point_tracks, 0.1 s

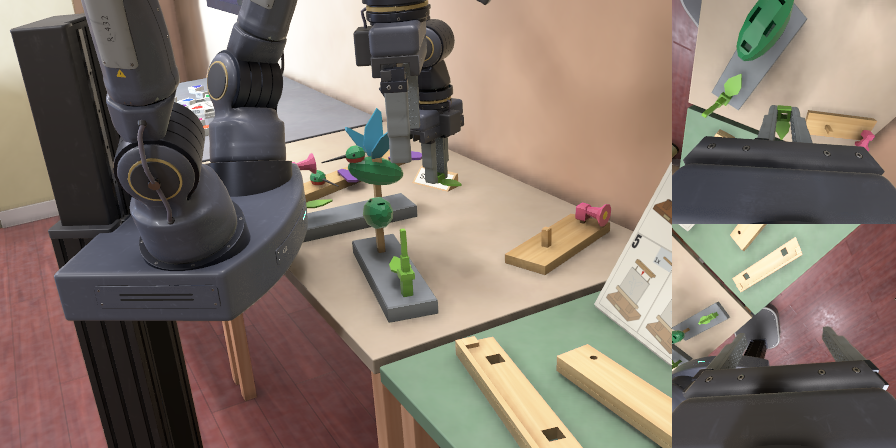R 75 -97 809, 10 92 39, -17 40 -90, 110. L 173 -87 1303, 10 91 39, 69 -35 64, 19. Base. Camera 633, -10 -92 -39
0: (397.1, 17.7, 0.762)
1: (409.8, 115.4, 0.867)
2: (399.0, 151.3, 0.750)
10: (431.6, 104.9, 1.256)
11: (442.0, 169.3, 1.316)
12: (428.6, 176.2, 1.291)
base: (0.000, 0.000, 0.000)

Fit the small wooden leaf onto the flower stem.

0: (396.8, 17.6, 0.762)
1: (409.7, 115.3, 0.867)
2: (398.8, 151.2, 0.750)
10: (421.8, 107.0, 1.222)
11: (430.5, 175.0, 1.273)
12: (421.4, 178.2, 1.264)
